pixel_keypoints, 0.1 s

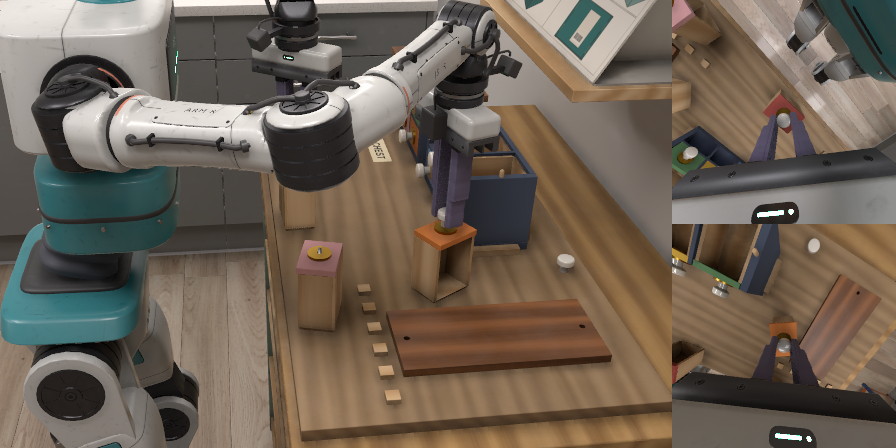R 153 -16 1162, -2 86 52, 43 47 -77, 24. L -60 -122 1323, -1 86 51, -89 -24 39, 24. Base. Camera 724, 2 -86 -51

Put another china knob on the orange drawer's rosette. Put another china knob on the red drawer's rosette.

R618367501606480493614489509 L460281504455387500466391507 B500500500
